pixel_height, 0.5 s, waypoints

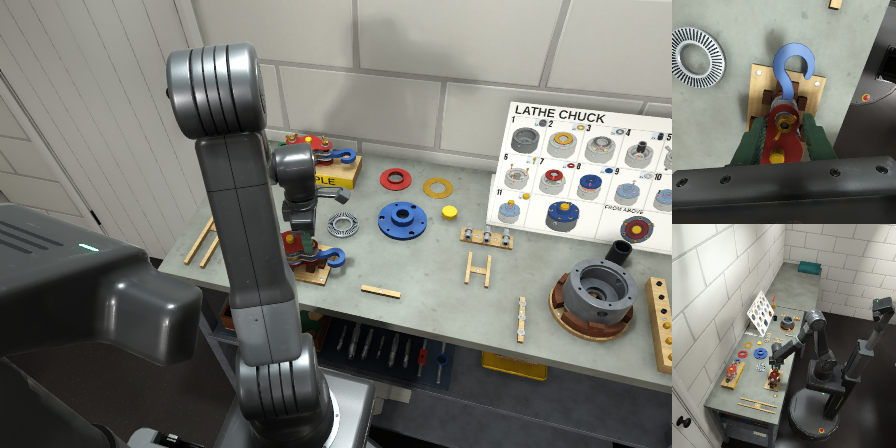R -116 824 693, 0 100 0, -2 0 -100, 40. Base. Camera 921, -5 75 67, 100 7 0

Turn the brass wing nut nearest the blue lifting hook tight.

R308238097500364500500 B500500500
